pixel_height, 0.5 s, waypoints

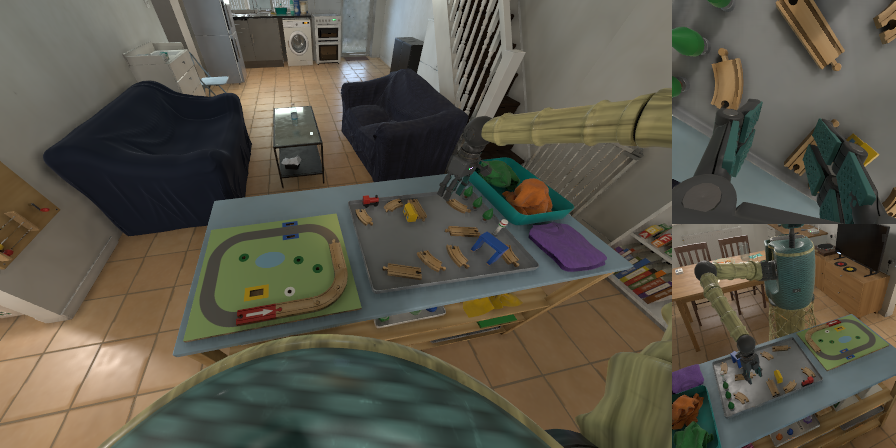R 435 542 668, -1 100 0, -87 -1 -49, 56. Base. Camera 662, 0 74 68, 100 0 0

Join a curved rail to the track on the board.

R463190089501493499500 B500500500
